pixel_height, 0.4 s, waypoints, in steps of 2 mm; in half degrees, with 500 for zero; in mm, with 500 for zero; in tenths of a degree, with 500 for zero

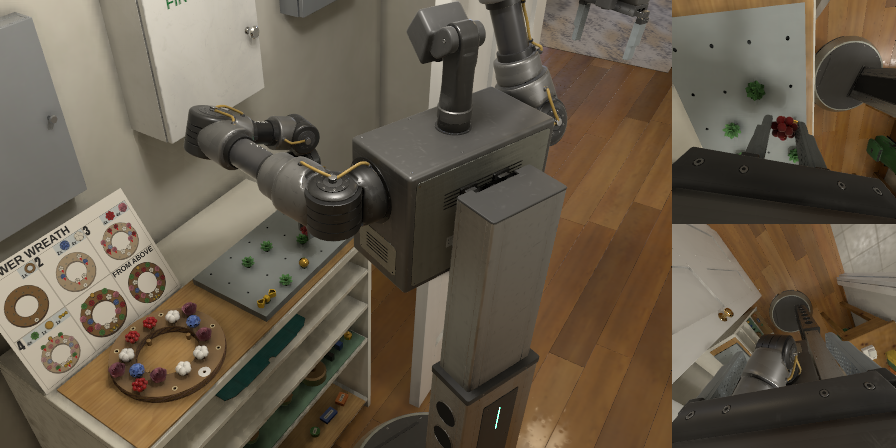R 524 545 1265, -10 99 -4, 61 3 -79, 110. L -107 1069 1340, 0 100 0, 61 0 -80, 33. Base. Camera 2031, -2 62 79, 100 3 0

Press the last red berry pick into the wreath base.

R602042743 L264257481499500500467 B500500500
